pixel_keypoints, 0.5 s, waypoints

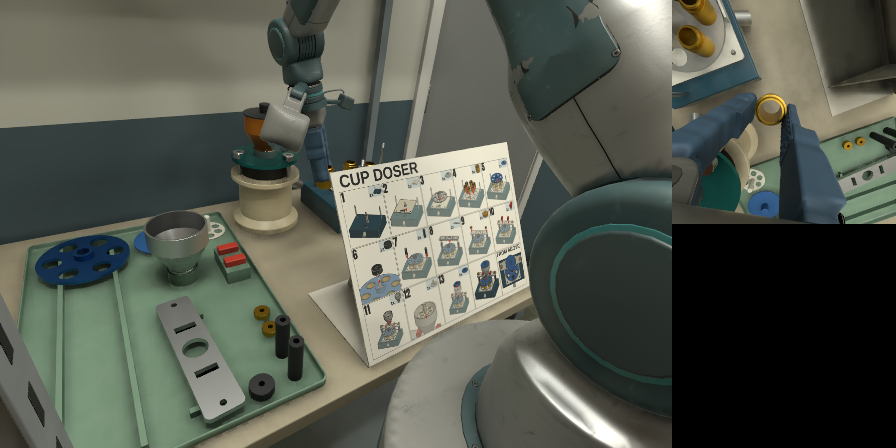R -29 -99 769, 16 86 48, -7 49 -87, 35. Base. Camera 483, 8 -86 -50

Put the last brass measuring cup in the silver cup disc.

R496322690503391672505400692 B500500500
